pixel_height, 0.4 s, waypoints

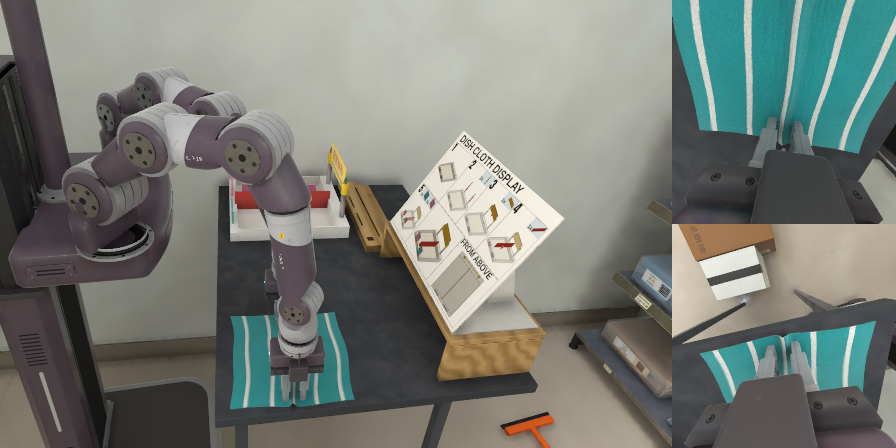R -10 753 615, 0 100 0, -99 0 -15, 21. L -43 753 814, 0 100 -1, -99 0 -15, 22. Base. Camera 767, 5 52 85, 100 -9 0

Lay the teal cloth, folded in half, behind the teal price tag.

R293391011501500501494 L285318010501500500493 B500500500
